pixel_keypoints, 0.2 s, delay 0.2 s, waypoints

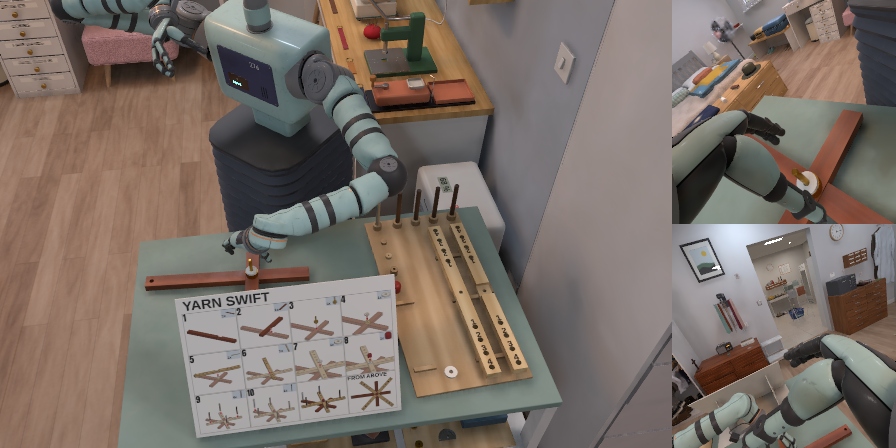R -317 -349 1302, 75 66 -7, -56 57 -61, 81, tips 13 -10 103, 18 89 104, 3 90 105. L -206 71 1460, 10 52 85, 93 26 -26, 81, tips 14 9 104, 19 -88 105, 5 -85 106. Base. Camera 1185, -1 -70 -72

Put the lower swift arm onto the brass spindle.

R310201501367241500334269500 L401504501432552500395534501t499501500i501499500m500496500 B500500500
